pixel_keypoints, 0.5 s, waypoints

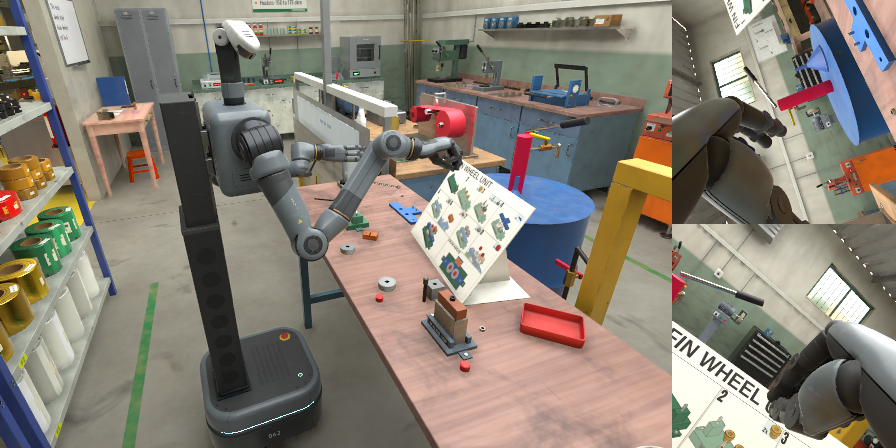R 344 -171 1153, 65 62 43, 74 -65 -17, 0, tips 17 42 123, 24 53 125, 6 50 124, -13 41 61. L 65 -277 1614, 65 -12 75, -76 -11 65, 96, tips 17 13 122, 29 -106 123, 6 -107 125, -18 -107 121. Base. Camera 1485, -3 -90 -44

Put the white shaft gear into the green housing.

R593368500612416500618409500t500502499i500497499m500498499r500500499 L494400501502403503525402504t500500500 B500500500
